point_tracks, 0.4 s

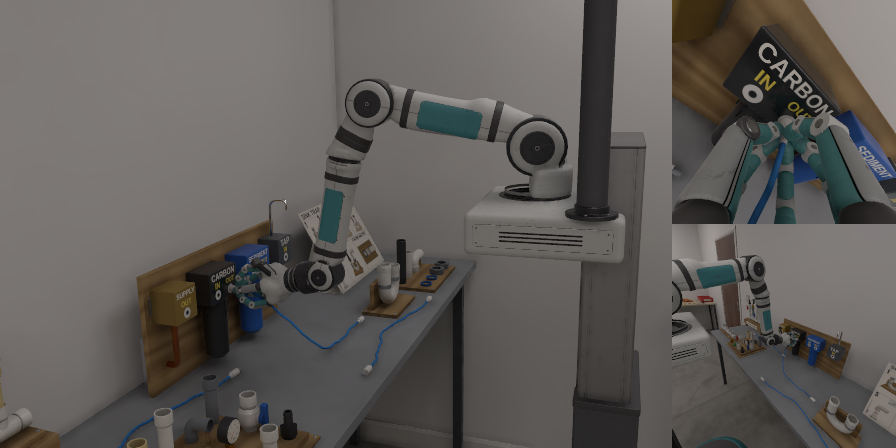R -237 163 1679, -85 19 49, 48 -7 87, 8, tips 0 -14 146, 12 -5 141, 10 9 146, -3 9 142, -11 -5 145. Base. Camera 711, -4 -98 -22
0: (279.4, 281.3, 1.621)
1: (237.0, 289.0, 1.667)
2: (243.8, 287.3, 1.691)
3: (0.000, -0.014, 0.146)
4: (0.012, -0.005, 0.141)
5: (0.010, 0.009, 0.146)
6: (-0.003, 0.009, 0.142)
7: (-0.011, -0.005, 0.145)
base: (0.000, 0.000, 0.000)

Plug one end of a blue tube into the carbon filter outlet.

0: (279.7, 280.9, 1.620)
1: (235.8, 289.1, 1.661)
2: (245.5, 286.7, 1.696)
3: (0.000, -0.022, 0.146)
4: (0.022, -0.007, 0.146)
5: (0.012, 0.017, 0.146)
6: (-0.013, 0.017, 0.146)
7: (-0.020, -0.007, 0.146)
base: (-0.001, 0.000, 0.000)
